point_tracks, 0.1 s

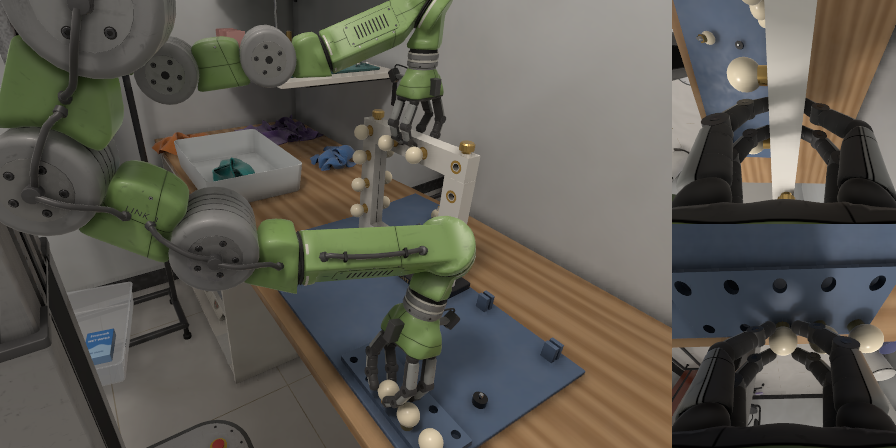R 87 261 666, -26 90 34, 52 43 -74, 16, tips 18 -16 147, 18 16 147, -18 17 147, -18 -17 147. L 169 -179 895, 0 86 51, 83 -28 48, 26, tips 18 23 144, 18 -20 144, -18 -20 144, -18 23 145. Base. Camera 1391, 2 -87 -50
0: (414.0, 325.2, 0.625)
1: (382.9, 378.9, 0.680)
2: (396.9, 395.3, 0.653)
3: (0.018, -0.016, 0.147)
4: (0.018, 0.016, 0.147)
5: (-0.018, 0.017, 0.147)
6: (-0.018, -0.017, 0.147)
10: (419.6, 81.5, 0.834)
11: (422.0, 137.4, 0.906)
12: (405.9, 141.5, 0.884)
13: (0.018, 0.023, 0.144)
14: (0.018, -0.020, 0.144)
15: (-0.018, -0.020, 0.144)
16: (-0.018, 0.023, 0.145)
base: (0.000, 0.000, 0.000)

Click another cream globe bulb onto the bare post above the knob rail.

0: (414.9, 325.3, 0.626)
1: (385.2, 380.8, 0.677)
2: (395.8, 393.2, 0.657)
3: (0.018, -0.011, 0.147)
4: (0.018, 0.012, 0.147)
5: (-0.018, 0.011, 0.147)
6: (-0.018, -0.012, 0.147)
10: (419.5, 89.1, 0.843)
11: (418.2, 144.7, 0.911)
12: (407.3, 147.3, 0.895)
13: (0.018, -0.017, 0.122)
14: (0.018, 0.030, 0.108)
15: (-0.018, 0.030, 0.108)
16: (-0.018, -0.029, 0.108)
